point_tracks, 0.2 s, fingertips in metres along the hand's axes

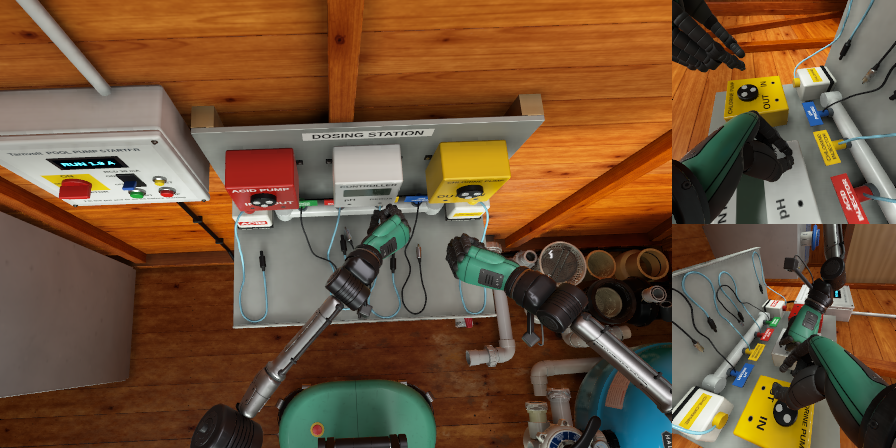R 248 39 922, -4 -57 82, -100 4 -2, 10, tips 15 29 124, 15 65 125, 6 43 74, -10 40 66, -22 39 60. L 98 -22 993, -14 -63 77, -97 24 2, 0, tips 14 -36 124, 18 -49 125, 6 -44 67, -10 -41 60, -21 -40 54. Camera 1156, 1 -26 -97
0: (480.7, 284.7, 0.823)
1: (470.4, 242.7, 0.922)
2: (455.0, 243.3, 0.921)
3 thumb: (0.015, 0.029, 0.124)
4 index: (0.015, 0.065, 0.125)
5 middle: (0.006, 0.043, 0.074)
6 ring: (-0.010, 0.040, 0.066)
7 little: (-0.022, 0.039, 0.060)
10: (395.5, 251.1, 0.901)
11: (377.4, 213.8, 0.993)
12: (386.7, 211.5, 0.993)
13 thumb: (0.014, -0.036, 0.124)
14 index: (0.018, -0.049, 0.125)
15 middle: (0.006, -0.044, 0.067)
16 ring: (-0.010, -0.041, 0.060)
17 little: (-0.021, -0.040, 0.054)

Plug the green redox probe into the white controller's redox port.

0: (480.7, 284.8, 0.823)
1: (470.4, 242.8, 0.922)
2: (454.8, 243.4, 0.921)
4 index: (0.015, 0.065, 0.126)
7 little: (-0.021, 0.039, 0.060)
10: (395.9, 265.3, 0.904)
11: (374.8, 228.1, 0.997)
12: (385.8, 225.0, 0.997)
13 thumb: (0.014, -0.032, 0.124)
14 index: (0.015, -0.061, 0.126)
15 middle: (0.006, -0.044, 0.073)
16 ring: (-0.011, -0.042, 0.063)
17 little: (-0.021, -0.039, 0.058)
